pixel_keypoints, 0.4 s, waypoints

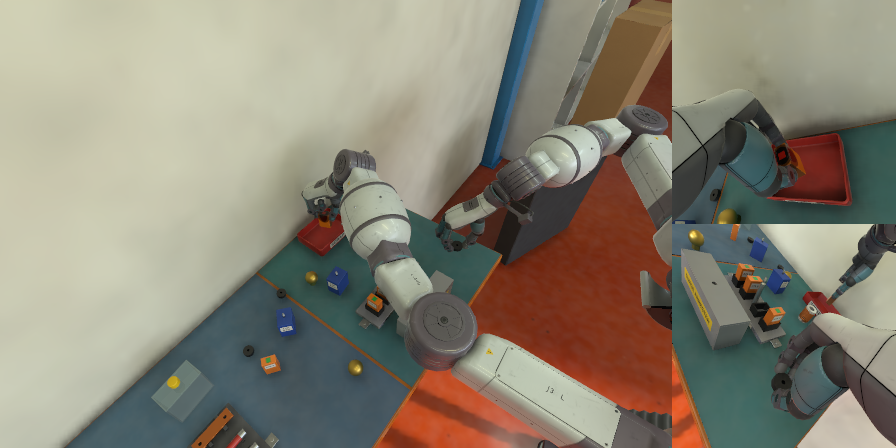R 344 55 1054, 9 67 74, -99 0 13, 21, tips 22 36 153, 33 79 154, 9 77 154. L -36 -28 1136, 10 67 74, 95 17 -27, 15, tips 22 -34 153, 23 -83 155, 9 -56 78. Base. Camera 923, -10 -66 -74

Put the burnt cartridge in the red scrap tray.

R626484500624528501615527499t501522493i498487496m500490496 L485454523493496523487494519t508452478i509549475m500501501 B500500500
